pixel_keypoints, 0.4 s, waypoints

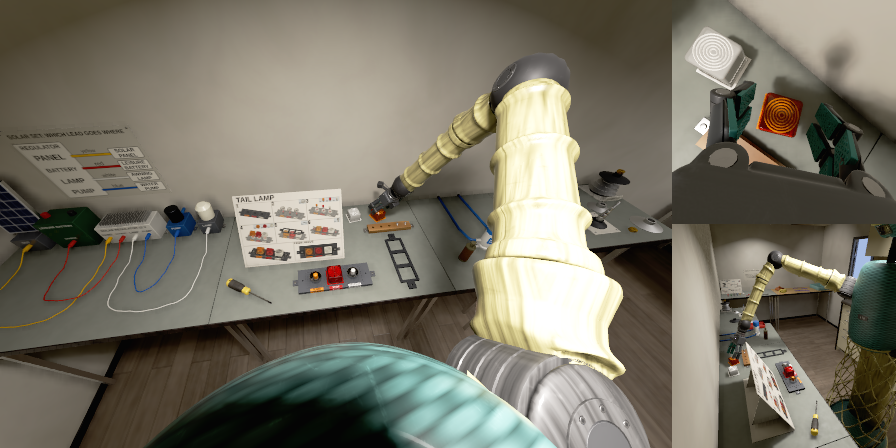R 214 -86 1104, -25 29 92, 86 -38 35, 78. Base. Head -22 46. Camera 808, 0 -69 -72

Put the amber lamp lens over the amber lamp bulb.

R552465519533484518549473517 B500500500 E500500
